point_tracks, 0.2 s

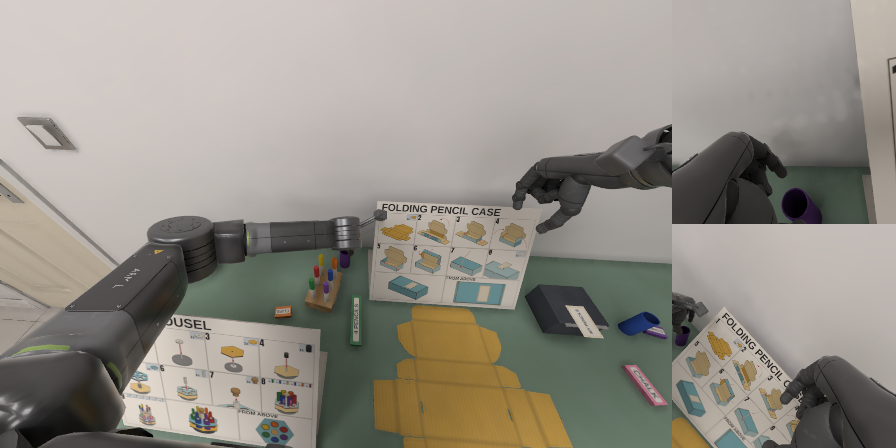R 331 -17 413, 0 69 72, -18 -71 68, 26, tips 15 19 124, 15 75 126, 7 44 74, -10 40 66, -21 39 59. L 28 65 749, 21 61 77, 43 65 -63, 30, tips 15 -16 124, 15 -78 125, 7 -43 74, -10 -40 66, -21 -39 59. Base. Head 5 46. Camera 687, 0 -69 -72
0: (582.0, 148.6, 0.326)
1: (540.2, 222.7, 0.397)
2: (520.7, 204.3, 0.428)
3: (0.015, 0.019, 0.124)
4: (0.015, 0.075, 0.126)
5: (0.007, 0.044, 0.074)
6: (-0.010, 0.040, 0.066)
7: (-0.021, 0.039, 0.059)
10: (336.1, 220.0, 0.657)
11: (347.8, 249.9, 0.733)
12: (340.4, 238.4, 0.765)
13: (0.015, -0.016, 0.124)
14: (0.015, -0.078, 0.125)
15: (0.007, -0.043, 0.074)
16: (-0.010, -0.040, 0.066)
17: (-0.021, -0.039, 0.059)
base: (0.000, 0.000, 0.000)
head: (0.088, 0.803)

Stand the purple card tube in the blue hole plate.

3: (0.015, 0.018, 0.124)
5: (0.007, 0.044, 0.073)
10: (336.1, 223.6, 0.667)
11: (347.7, 252.8, 0.743)
12: (340.3, 241.3, 0.775)
15: (0.007, -0.043, 0.073)
16: (-0.010, -0.040, 0.065)
head: (0.088, 0.802)
